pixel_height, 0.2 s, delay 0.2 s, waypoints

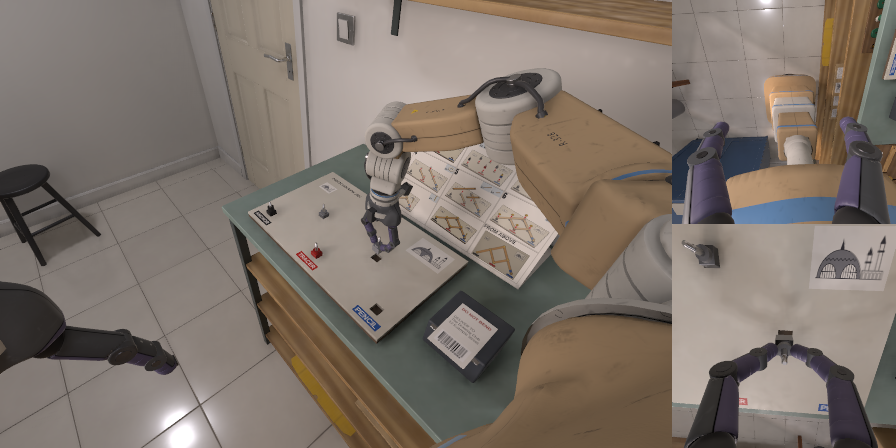R 103 562 552, 2 99 10, 64 6 -76, 13, tips 0 -15 145, 0 15 145. L -209 287 86, 0 100 -1, 76 0 65, 126, tips 0 75 146, 0 -74 147. Base. Head -40 42. Camera 637, 0 67 74, 100 0 0

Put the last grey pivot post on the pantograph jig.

R377246061501500500487t500508497i500488495 L064422351501500500500 B500500500 E504501
